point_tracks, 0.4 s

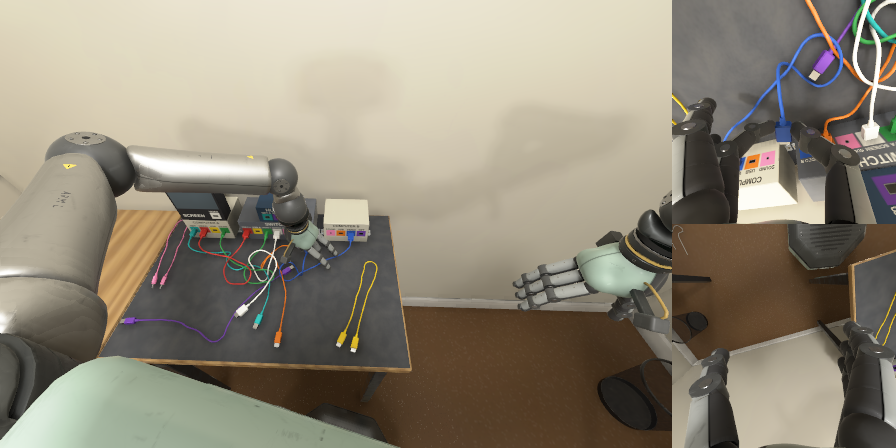R 414 140 449, 0 67 75, -97 -19 17, 126, tips 0 -75 145, 23 74 147, 0 74 147, -23 74 147. L -88 77 770, 7 50 86, -90 -34 27, 14, tips 0 16 144, 23 -81 144, 0 -16 146, -23 -83 143. Base. Camera 704, 0 -67 -75
0: (626.5, 265.2, 0.359)
1: (616.1, 312.3, 0.436)
2: (523.4, 292.2, 0.461)
3: (0.000, -0.075, 0.145)
4: (0.023, 0.074, 0.147)
5: (0.000, 0.074, 0.147)
6: (-0.023, 0.074, 0.147)
10: (298.6, 229.4, 0.667)
11: (301.3, 246.4, 0.775)
12: (311.1, 250.6, 0.766)
13: (0.000, 0.016, 0.144)
14: (0.023, -0.081, 0.144)
15: (0.000, -0.016, 0.146)
16: (-0.023, -0.083, 0.143)
base: (0.000, 0.000, 0.000)

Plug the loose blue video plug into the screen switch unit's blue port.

0: (626.0, 264.9, 0.360)
1: (615.9, 312.0, 0.437)
2: (523.2, 292.0, 0.462)
10: (300.6, 222.9, 0.714)
11: (302.1, 240.4, 0.820)
12: (308.2, 241.2, 0.819)
13: (0.000, -0.001, 0.137)
14: (0.023, -0.078, 0.145)
15: (0.000, 0.009, 0.133)
16: (-0.023, -0.081, 0.144)
